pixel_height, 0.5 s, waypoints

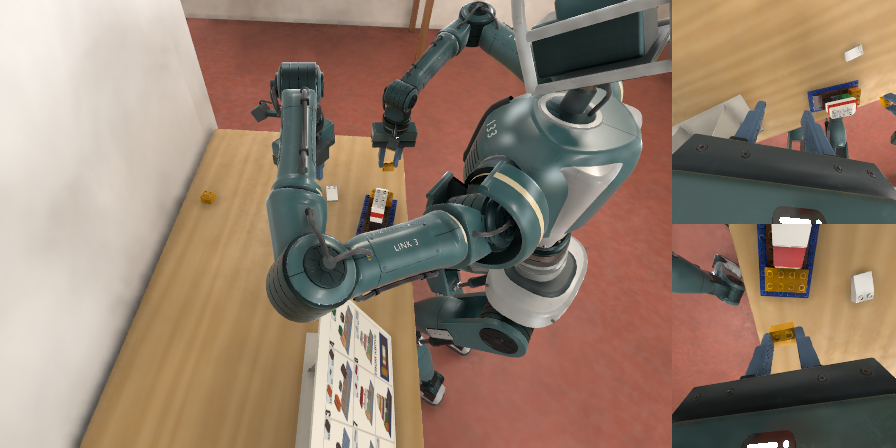R 157 697 757, -1 100 1, -100 -1 -5, 30. L -48 512 498, 0 100 1, 65 -1 76, 50. Base. Camera 815, 1 79 61, 100 -2 0

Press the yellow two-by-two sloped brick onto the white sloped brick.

R384176169499528500471 L306181302 B500500500
